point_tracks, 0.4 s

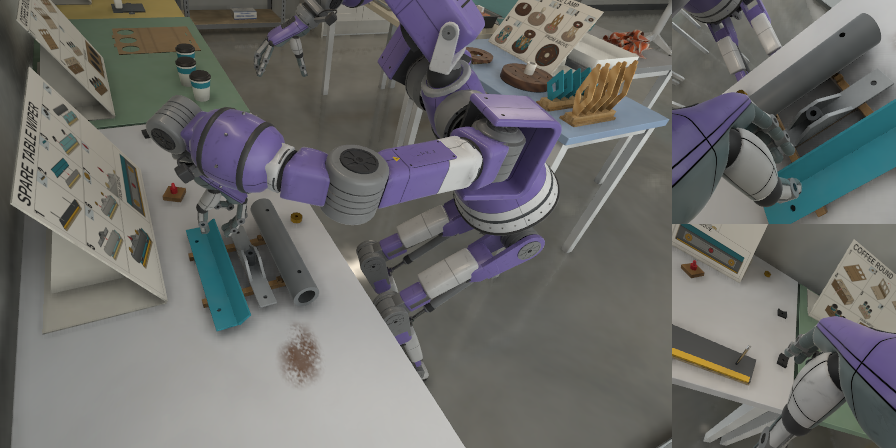R -142 -401 1142, -11 74 66, -97 6 -23, 96, tips 15 -12 123, 21 106 124, 4 106 125, -13 107 122. L -227 7 824, -37 77 52, -83 -2 -56, 26, tips 15 -27 124, 24 -68 126, 6 -67 125, -10 -40 66. Base. Camera 1428, 11 -74 -66
0: (282.7, 23.2, 1.063)
1: (302.8, 71.4, 1.155)
2: (258.8, 70.3, 1.128)
3: (0.015, -0.012, 0.123)
4: (0.021, 0.106, 0.124)
5: (0.004, 0.106, 0.125)
6: (-0.013, 0.107, 0.122)
10: (231.3, 174.6, 0.762)
11: (203.8, 226.7, 0.811)
12: (227.4, 227.0, 0.837)
13: (0.015, -0.027, 0.124)
14: (0.024, -0.068, 0.126)
15: (0.006, -0.067, 0.125)
16: (-0.010, -0.040, 0.066)
base: (0.000, 0.000, 0.000)

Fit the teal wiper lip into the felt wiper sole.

0: (282.7, 23.3, 1.063)
1: (302.8, 71.5, 1.155)
2: (258.8, 70.4, 1.128)
10: (233.0, 189.5, 0.787)
11: (206.2, 239.1, 0.836)
12: (229.0, 239.0, 0.862)
13: (0.015, -0.026, 0.124)
14: (0.024, -0.068, 0.125)
15: (0.007, -0.067, 0.125)
